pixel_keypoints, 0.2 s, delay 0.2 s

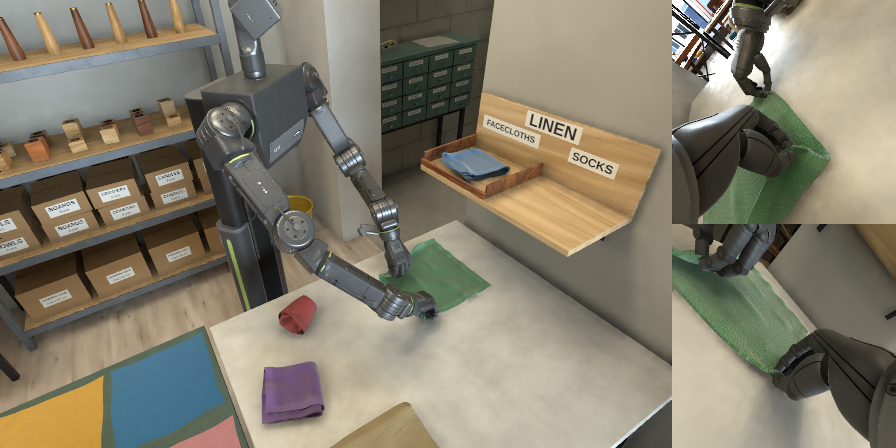R 246 257 1146, 28 71 64, 74 -59 33, 0, tips 14 36 102, 18 49 105, 3 48 104, -10 45 102, -24 46 92. L 178 152 1259, 2 74 67, -45 -59 67, 1, tips 14 -35 102, 17 -49 105, 3 -49 104, -10 -45 102, -23 -47 92. Base. Camera 907, -8 -81 -58

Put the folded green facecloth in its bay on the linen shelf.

R578595502582637501587630501t500508497i500494498m500498499r500500500 L558527498555567495556570500t500493498i500506498m500503500r500501500l500500500 B500500500
